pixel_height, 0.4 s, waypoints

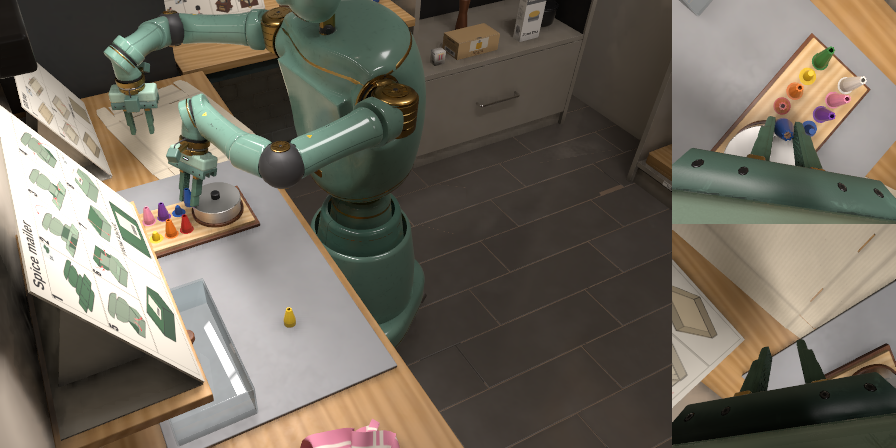R -505 943 1417, 0 100 1, 100 0 8, 36. L -350 981 1181, -19 94 -28, -82 1 58, 25. Base. Camera 1084, 0 67 74, 100 0 0

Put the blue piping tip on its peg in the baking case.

R141128141500500500500 L173189101500537501497 B500500500
